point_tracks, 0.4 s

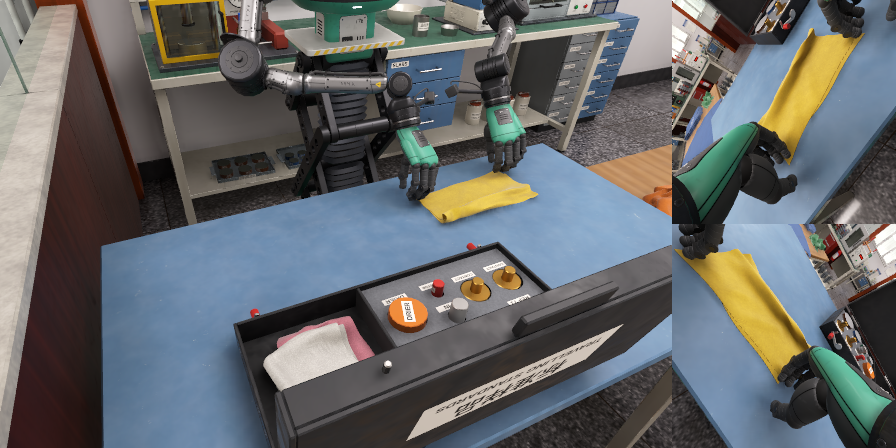R 169 -80 971, -22 79 57, 66 55 -51, 28, tips 14 25 125, 21 68 126, 4 68 126, -13 69 122, -27 70 110. L 392 -151 1068, 15 70 70, -14 -68 72, 24, tips 15 -27 124, 21 -67 125, 4 -66 125, -13 -67 122, -28 -68 109. Base. Camera 546, 1 -79 -61
0: (428.7, 139.0, 0.902)
1: (402.5, 182.0, 0.983)
2: (418.6, 192.9, 0.958)
3: (0.014, 0.025, 0.125)
4: (0.021, 0.068, 0.126)
5: (0.004, 0.068, 0.126)
6: (-0.013, 0.069, 0.122)
7: (-0.027, 0.070, 0.110)
10: (499.5, 119.3, 0.985)
11: (490.2, 156.5, 1.084)
12: (497.4, 166.9, 1.052)
13: (0.015, -0.027, 0.124)
14: (0.021, -0.067, 0.125)
15: (0.004, -0.066, 0.125)
16: (-0.013, -0.067, 0.122)
17: (-0.028, -0.068, 0.109)
base: (0.000, 0.000, 0.000)

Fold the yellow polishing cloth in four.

0: (427.9, 140.4, 0.903)
1: (401.3, 183.0, 0.984)
2: (417.6, 194.2, 0.959)
3: (0.015, 0.025, 0.125)
4: (0.021, 0.069, 0.126)
5: (0.004, 0.068, 0.125)
6: (-0.013, 0.068, 0.122)
10: (502.2, 120.6, 0.985)
11: (492.6, 157.4, 1.084)
12: (499.9, 168.0, 1.052)
14: (0.021, -0.067, 0.126)
15: (0.004, -0.067, 0.125)
17: (-0.028, -0.069, 0.109)
